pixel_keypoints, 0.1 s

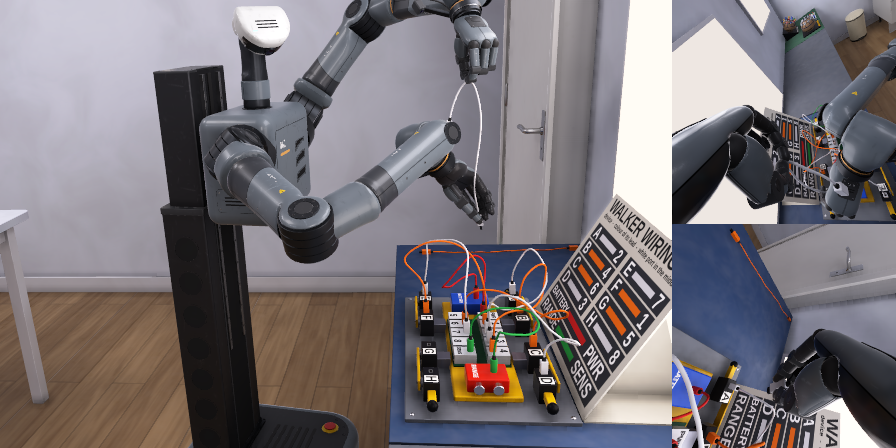R 303 -15 1342, 53 84 -8, 46 -21 86, 0, tips 16 38 122, 24 58 126, 6 52 123, -13 49 121. L 272 -283 1269, 4 95 31, -29 -28 92, 0, tips 17 -39 107, 24 -50 109, 6 -45 63, -14 -43 56. Base. Camera 623, -5 -95 -30

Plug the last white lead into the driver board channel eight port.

R609408455639483469640480465t507526489i498474488m500495497r500500500 L637184468633279469637280469t502490494i499510493m500500500r500500500 B500500499
